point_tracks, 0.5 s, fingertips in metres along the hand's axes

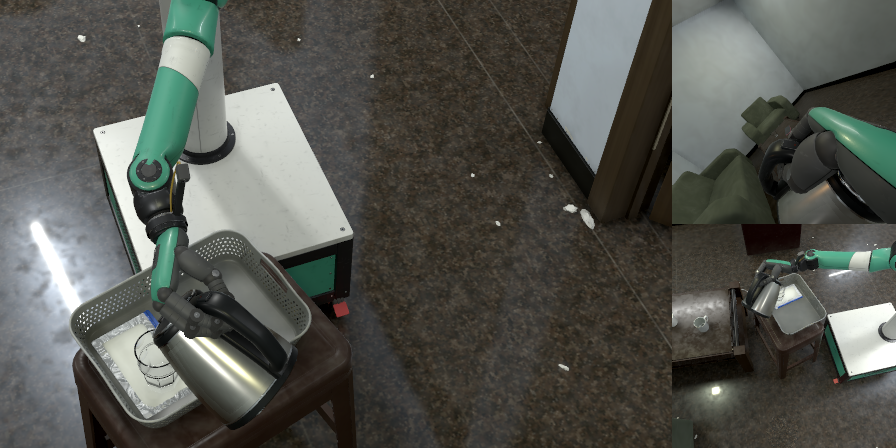R -164 142 1684, 81 59 -5, -52 67 -53, 0, tips 22 52 149, 28 67 152, 7 61 151. Camera 2230, 3 -62 -78
0: (162.5, 270.4, 1.691)
1: (230.0, 312.8, 1.690)
2: (222.4, 322.3, 1.679)
3 thumb: (0.022, 0.052, 0.149)
4 index: (0.028, 0.067, 0.152)
5 middle: (0.007, 0.061, 0.151)

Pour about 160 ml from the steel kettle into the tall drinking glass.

0: (159.8, 271.7, 1.699)
1: (228.0, 311.3, 1.690)
2: (220.4, 320.8, 1.680)
3 thumb: (0.028, 0.072, 0.141)
4 index: (0.029, 0.050, 0.145)
5 middle: (0.006, 0.058, 0.150)
